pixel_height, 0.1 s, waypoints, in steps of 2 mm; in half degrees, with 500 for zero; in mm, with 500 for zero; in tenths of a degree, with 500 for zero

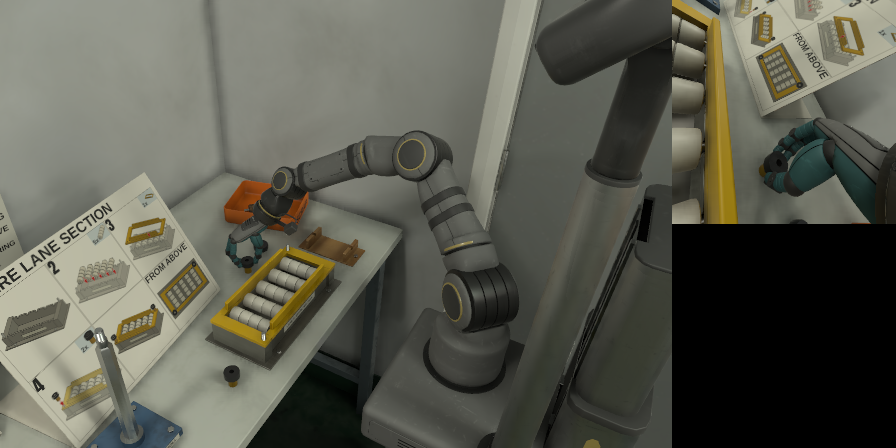R -182 789 958, 0 100 0, -98 0 -19, 22, tips 12 20 104, 20 55 106, 5 55 105. Base. Camera 1582, 2 58 82, 100 -3 0

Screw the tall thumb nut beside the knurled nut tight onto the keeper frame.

R244245418500480500485t501511497i499494499m500495498 B501500500
